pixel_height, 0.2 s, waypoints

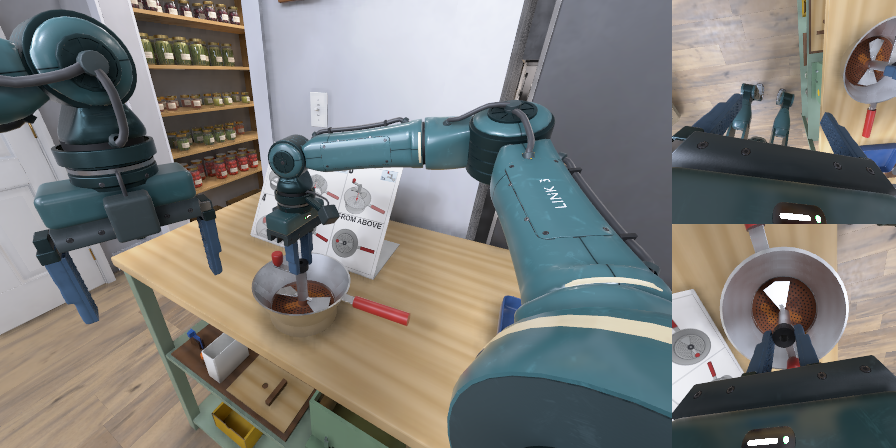R -69 327 457, 1 100 0, -52 0 -85, 29. L -194 202 244, 0 100 0, 78 0 63, 110. Base. Camera 453, 0 47 88, 100 0 0

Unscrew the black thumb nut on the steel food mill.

R300262126500504500515 B500500500
